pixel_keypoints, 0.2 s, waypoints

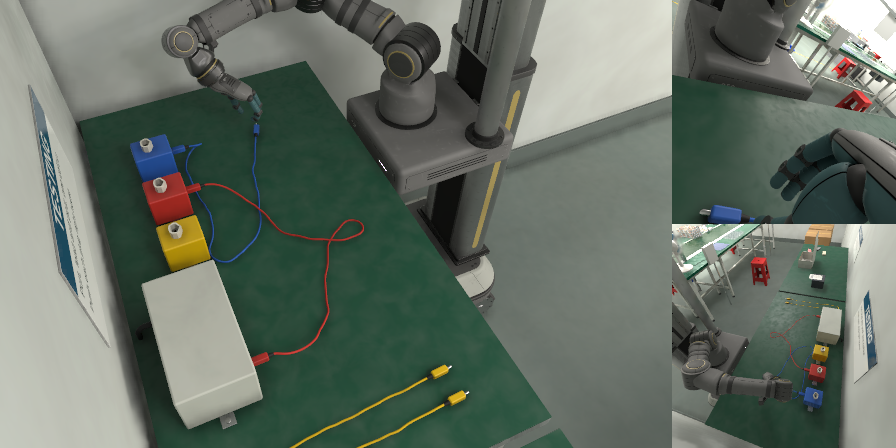R -201 -255 1337, 9 50 86, 90 32 -29, 24, tips 13 21 104, 18 58 105, 3 58 105. Base. Camera 940, -1 -64 -77

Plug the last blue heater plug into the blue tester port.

R406278506407332503424334510t500500500i500499500m500500500 B500500500
